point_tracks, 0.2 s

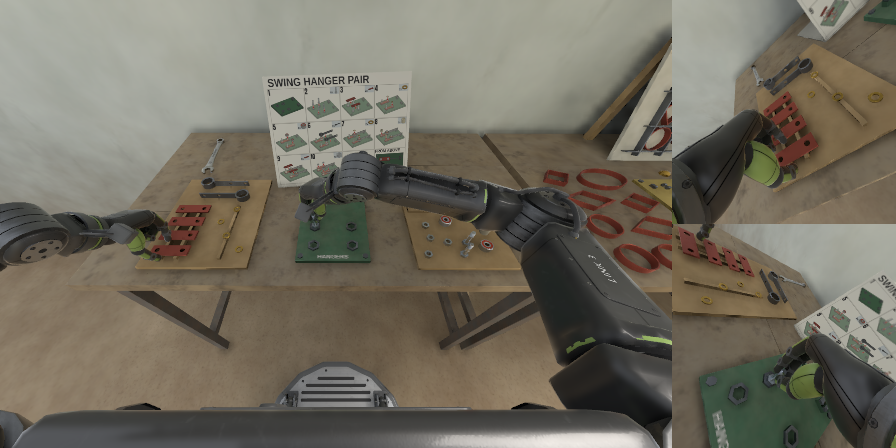R -51 -18 558, -4 58 81, -67 -62 41, 0, tips 15 42 124, 24 56 126, 6 48 124, -10 42 58, -22 41 53. L -400 51 512, -1 62 79, 0 79 -62, 21, tips 15 -21 124, 15 -72 126, 6 -43 75, -10 -40 66, -22 -39 60. Base. Head 0 50. Camera 463, 0 -64 -77
0: (312.3, 180.5, 0.461)
1: (316.9, 218.4, 0.554)
2: (311.9, 213.5, 0.562)
3: (0.015, 0.042, 0.124)
4: (0.024, 0.056, 0.126)
5: (0.006, 0.048, 0.124)
6: (-0.010, 0.042, 0.058)
7: (-0.022, 0.041, 0.053)
10: (121.5, 210.7, 0.418)
11: (155.9, 253.3, 0.499)
12: (164.5, 238.0, 0.525)
13: (0.015, -0.021, 0.124)
14: (0.015, -0.072, 0.126)
15: (0.006, -0.043, 0.075)
16: (-0.010, -0.040, 0.066)
17: (-0.022, -0.039, 0.060)
base: (0.000, 0.000, 0.000)
head: (-0.001, 0.871)

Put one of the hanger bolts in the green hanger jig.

0: (312.8, 181.3, 0.463)
1: (317.5, 219.0, 0.556)
2: (312.4, 214.2, 0.565)
3: (0.015, 0.049, 0.122)
4: (0.022, 0.050, 0.124)
5: (0.006, 0.047, 0.123)
6: (-0.011, 0.043, 0.056)
7: (-0.021, 0.041, 0.052)
10: (121.6, 210.6, 0.418)
11: (156.0, 253.2, 0.500)
12: (164.6, 238.0, 0.525)
17: (-0.021, -0.039, 0.060)
